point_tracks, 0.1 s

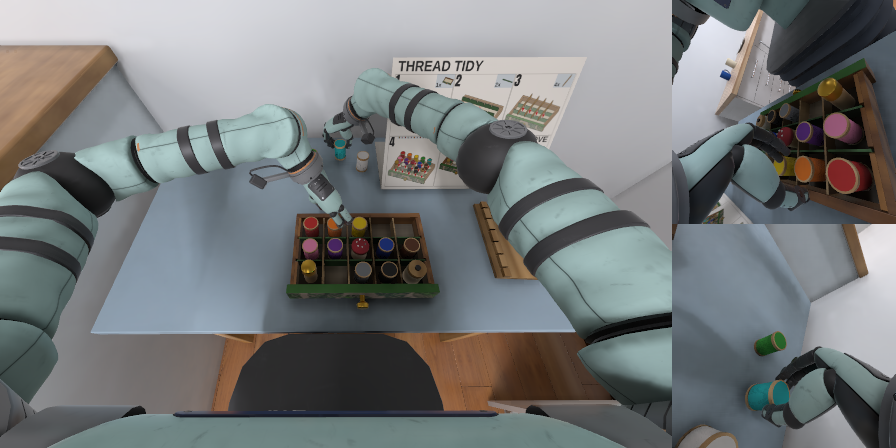R 10 -223 680, 14 31 94, -96 -19 21, 28, tips 13 18 105, 18 59 106, 3 58 106. L -10 -20 522, 10 32 94, -73 -62 29, 44, tips 13 -10 104, 18 -67 106, 3 -67 105. Base. Head 0 52. Camera 531, 0 -51 -86
0: (332.0, 111.7, 0.567)
1: (346.9, 144.6, 0.675)
2: (330.3, 142.4, 0.685)
3: (0.013, 0.018, 0.105)
4: (0.018, 0.059, 0.106)
5: (0.003, 0.058, 0.106)
10: (321.3, 188.3, 0.409)
11: (319.5, 204.8, 0.531)
12: (341.2, 222.8, 0.512)
13: (0.013, -0.010, 0.104)
14: (0.018, -0.067, 0.106)
15: (0.003, -0.067, 0.105)
base: (0.000, 0.000, 0.000)
head: (-0.001, 0.901)

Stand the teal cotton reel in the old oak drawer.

0: (332.5, 97.8, 0.535)
1: (345.3, 134.4, 0.644)
2: (333.3, 133.0, 0.651)
3: (0.014, 0.027, 0.103)
4: (0.017, 0.052, 0.104)
5: (0.003, 0.054, 0.104)
10: (311.6, 180.3, 0.397)
11: (309.1, 199.8, 0.519)
12: (333.6, 215.4, 0.503)
13: (0.013, -0.011, 0.104)
